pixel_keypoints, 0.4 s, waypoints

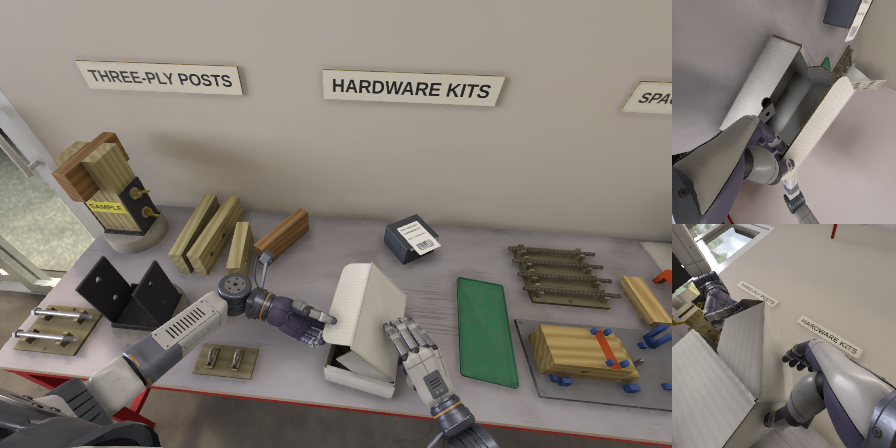R 129 263 667, -31 -18 93, -30 -91 -28, 81, tips 13 -2 124, 21 94 126, 4 94 125, -12 95 122, -28 95 107. L -6 202 637, 81 5 -58, -48 -50 -72, 0, tips 16 -39 124, 20 -53 126, 4 -50 123, -13 -47 122, -28 -49 109. Base. Head 17 46. Camera 759, 0 -70 -72

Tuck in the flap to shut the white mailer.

R589733501562704499552652502t504503501i501499500m500500500r500500500l500500499 L456629506498648514501652515t500501500i500499500m500500500r500500500l500500500 B500500500
